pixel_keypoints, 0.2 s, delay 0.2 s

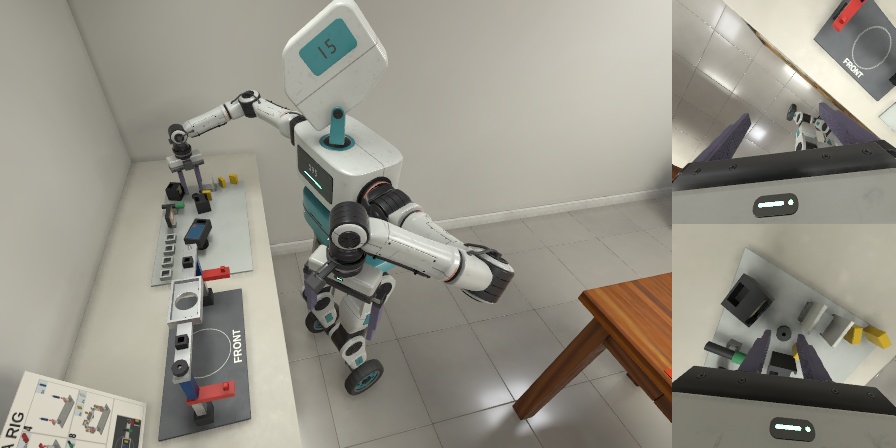R -605 -148 1516, -3 74 67, 83 -36 43, 48. L 10 194 743, -4 74 67, -87 -35 34, 128. Base. Camera 989, 4 -74 -67

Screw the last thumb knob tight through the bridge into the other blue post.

R353421516352460515368452515 L507583500
